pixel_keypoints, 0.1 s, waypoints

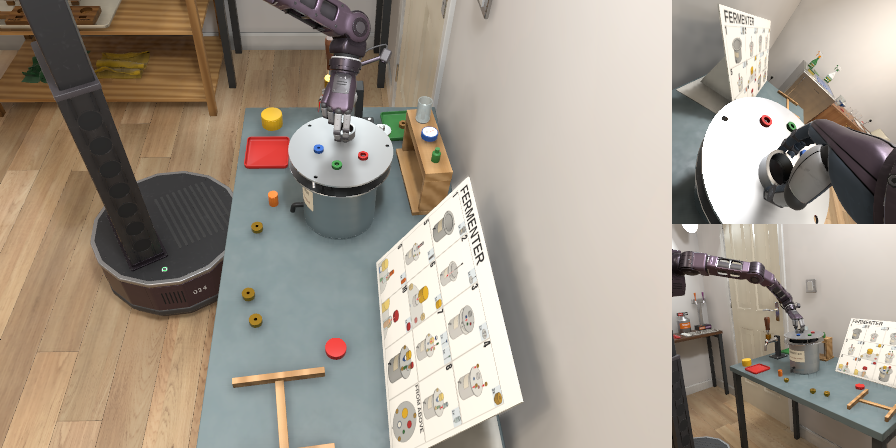R 18 -196 1159, -2 69 73, -20 71 -68, 38, tips 11 12 104, 19 63 106, 5 63 106, -8 36 47, -18 35 43. Base. Camera 1722, 1 -65 -76

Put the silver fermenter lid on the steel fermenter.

R509284503509351497505369506t502530492i499483495m500485494r500499500l501499501 B500500500
